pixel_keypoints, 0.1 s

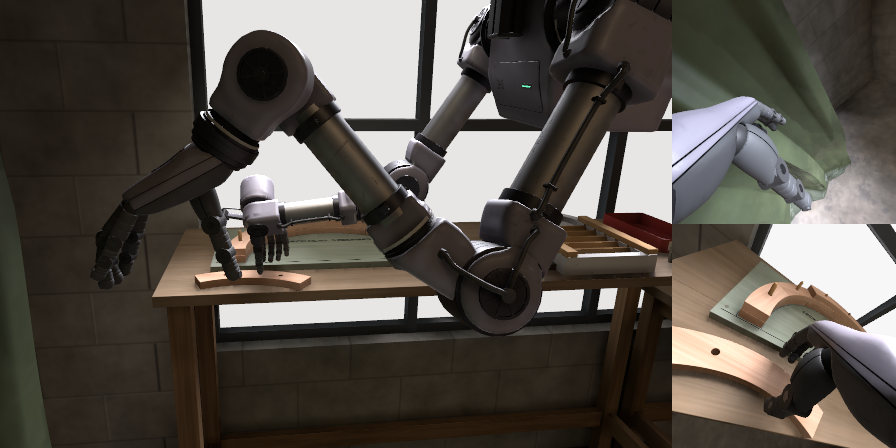R -179 95 1275, -1 96 29, 7 -29 96, 64, tips 15 7 125, 24 86 126, 5 86 126, -14 87 122, -36 87 109. L -167 47 540, -1 96 29, 100 1 1, 96, tips 15 12 123, 26 -105 124, 5 -106 125, -16 -106 122, -40 -102 103. Base. Camera 493, 1 -96 -29

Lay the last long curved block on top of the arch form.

R415485503416563507419547501t500500500i500500500m500500500r500500500l500500500 L331395500 B500500500
